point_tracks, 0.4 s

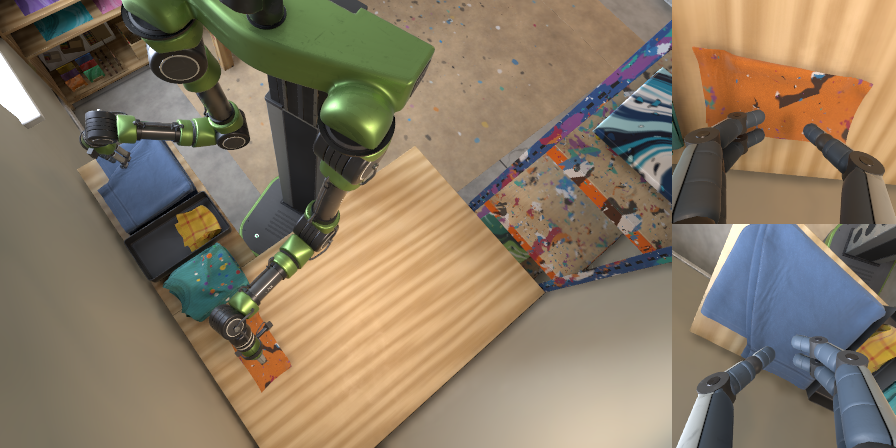R -693 -200 1297, -2 31 95, 98 22 -5, 18, tips 0 -18 145, 12 17 146, -12 17 146. L -254 376 1255, -9 32 94, 65 74 -19, 42, tips 0 30 145, 12 -29 147, -12 -29 147. Base. Camera 1399, 7 -30 -95
0: (96.5, 140.9, 1.183)
1: (111.1, 158.7, 1.298)
2: (122.5, 161.2, 1.296)
3: (0.000, -0.018, 0.145)
4: (0.012, 0.017, 0.146)
5: (-0.012, 0.017, 0.146)
10: (247.8, 344.0, 1.142)
11: (258.4, 353.4, 1.249)
12: (246.1, 337.4, 1.261)
13: (0.000, 0.030, 0.145)
14: (0.012, -0.029, 0.147)
15: (-0.012, -0.029, 0.147)
base: (0.000, 0.000, 0.000)

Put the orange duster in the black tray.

0: (96.2, 139.1, 1.185)
1: (110.8, 156.8, 1.300)
2: (122.0, 159.5, 1.298)
10: (246.9, 344.4, 1.144)
11: (257.5, 353.7, 1.252)
12: (247.0, 336.3, 1.265)
